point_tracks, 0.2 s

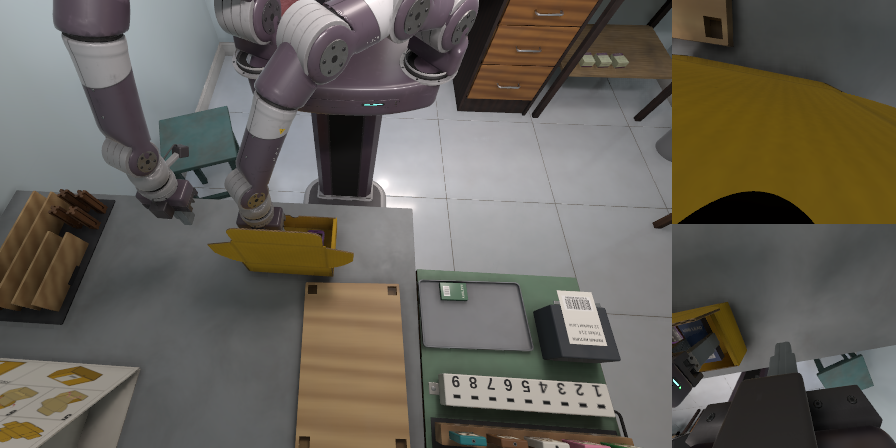R -339 -15 736, 1 45 89, -100 -7 4, 0. L -163 38 798, 1 47 88, -100 -6 5, 48. Base. Camera 799, -1 -45 -89
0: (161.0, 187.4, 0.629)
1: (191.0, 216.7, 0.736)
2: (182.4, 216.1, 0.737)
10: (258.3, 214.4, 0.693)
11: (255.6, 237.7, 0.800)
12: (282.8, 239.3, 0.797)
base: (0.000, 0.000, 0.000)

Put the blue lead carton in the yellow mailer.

0: (161.1, 187.4, 0.629)
1: (191.1, 216.6, 0.736)
2: (182.5, 216.0, 0.737)
10: (262.1, 221.5, 0.724)
11: (260.4, 243.3, 0.830)
12: (283.2, 244.7, 0.828)
